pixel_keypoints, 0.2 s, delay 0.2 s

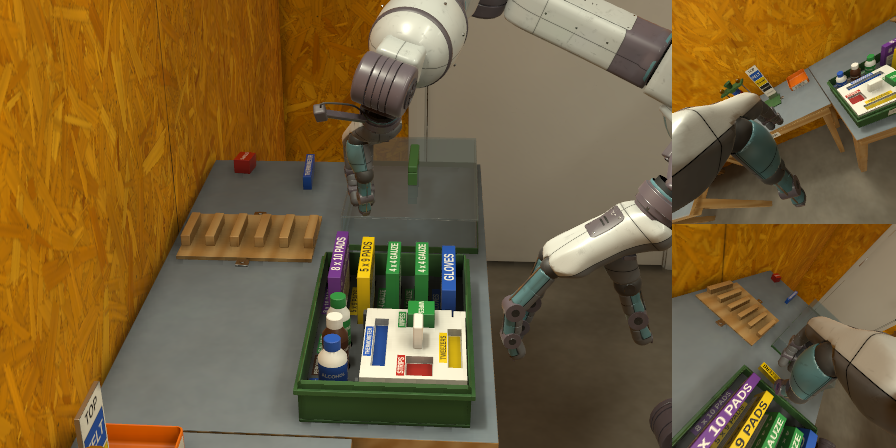R 44 -41 1782, 3 93 36, -12 -35 93, 24, tips 21 36 153, 30 80 154, 6 81 154. L 270 123 1194, 2 90 44, 100 -4 3, 119, tips 21 14 152, 30 -130 154, 6 -130 154. Base. Camera 913, -2 -90 -44

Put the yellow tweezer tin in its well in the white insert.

R517378534515486532518471534t500500500i500500500m500500500 L749519500 B500500500
